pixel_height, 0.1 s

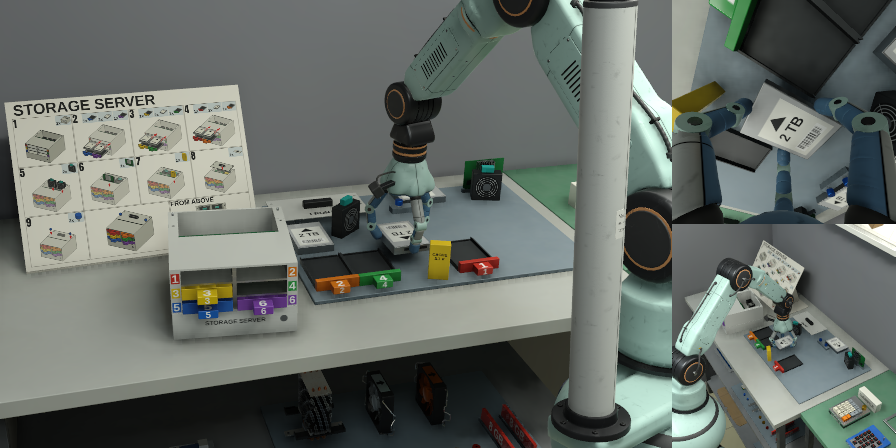R 139 714 1477, -1 100 0, -32 0 95, 77, tips 0 -47 146, 41 23 146, -40 23 146. Base. Camera 763, 1 43 90, 100 -2 0

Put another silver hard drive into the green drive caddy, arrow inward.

R399230060500456500485t500515497i480489495m520489495 B500500500
